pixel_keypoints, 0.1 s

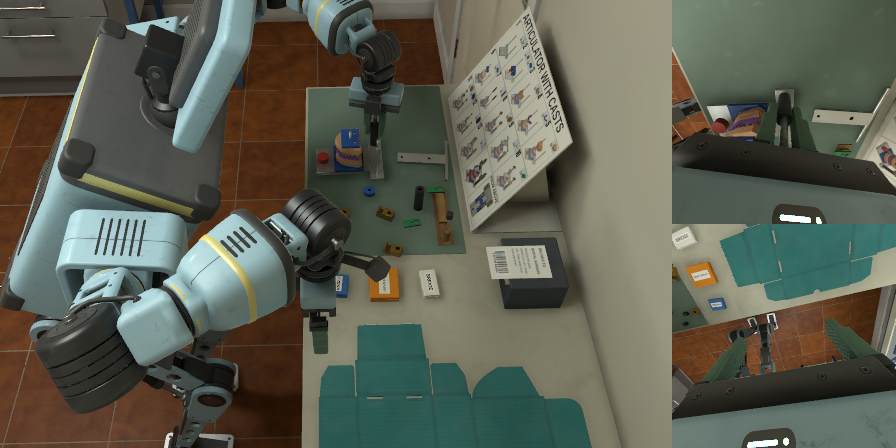R -23 131 1088, 1 63 78, 2 78 -63, 110. L 87 -215 1645, 0 66 75, 97 17 -16, 19. Base. Camera 1206, -1 -63 -78

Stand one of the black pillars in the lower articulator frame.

R481559500 L539294500549360499526354501 B500500500
